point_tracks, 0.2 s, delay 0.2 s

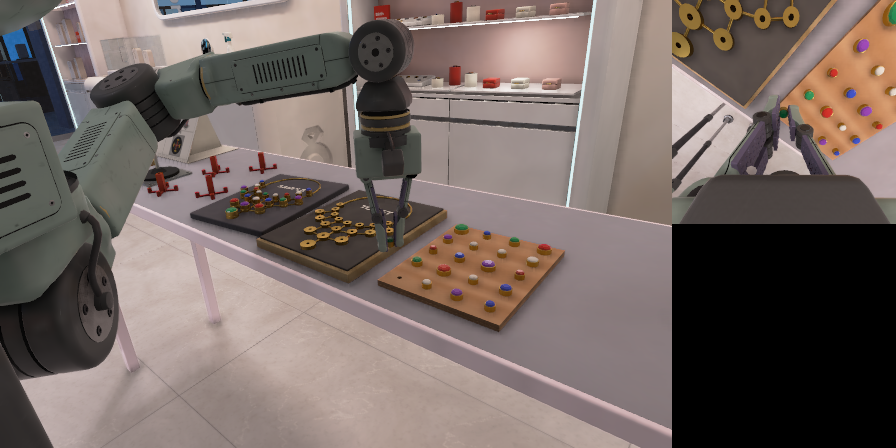R 77 14 637, 9 91 40, 100 -8 -4, 10. Base. Camera 346, -9 -91 -40
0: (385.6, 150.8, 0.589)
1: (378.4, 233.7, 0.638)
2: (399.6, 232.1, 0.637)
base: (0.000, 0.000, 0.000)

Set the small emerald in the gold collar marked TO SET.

0: (357.9, 132.7, 0.657)
1: (356.3, 208.6, 0.706)
2: (369.2, 207.6, 0.706)
